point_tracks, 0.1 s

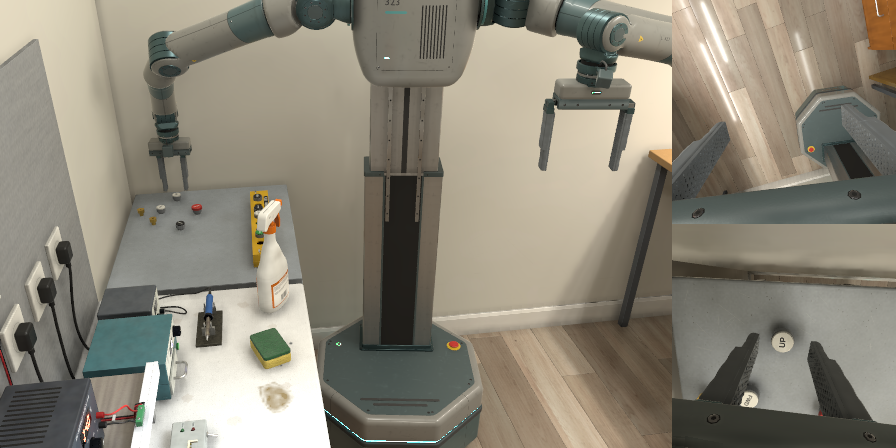R -533 -126 2126, 1 88 48, 100 -3 3, 56. L 483 -121 1272, 1 88 48, -100 -1 4, 128. Base. Camera 948, -1 -88 -48
0: (169.9, 151.7, 2.068)
1: (163.3, 185.6, 2.124)
2: (186.3, 185.0, 2.127)
10: (588.2, 104.0, 1.214)
11: (539.9, 162.1, 1.274)
12: (615.2, 162.4, 1.269)
base: (0.000, 0.000, 0.000)

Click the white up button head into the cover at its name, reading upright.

0: (170.4, 156.6, 2.075)
1: (166.0, 190.2, 2.132)
2: (184.4, 189.7, 2.134)
10: (588.3, 104.0, 1.214)
11: (539.9, 162.1, 1.275)
12: (615.2, 162.5, 1.269)
